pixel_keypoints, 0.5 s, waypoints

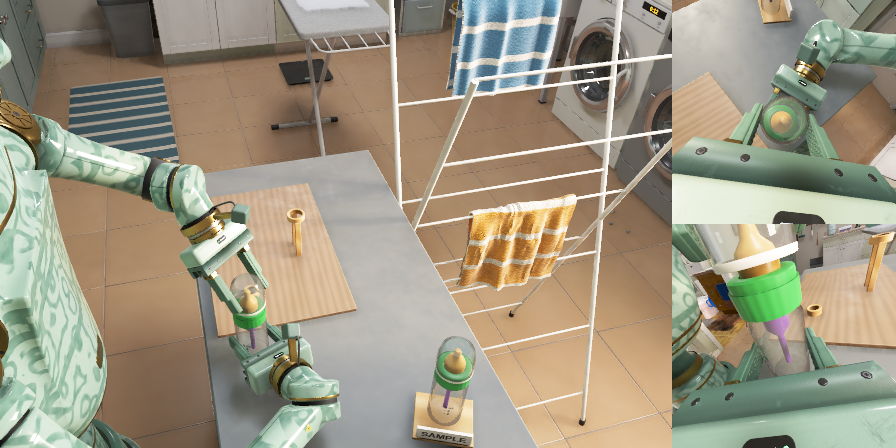R -154 201 1077, -58 -35 74, 81 -38 46, 55. L -148 117 1000, 48 83 27, -56 53 -64, 57. Base. Camera 899, 1 -76 -65

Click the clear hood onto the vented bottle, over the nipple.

R449717500398678503431652499 L374523508398630510426592506 B500500500
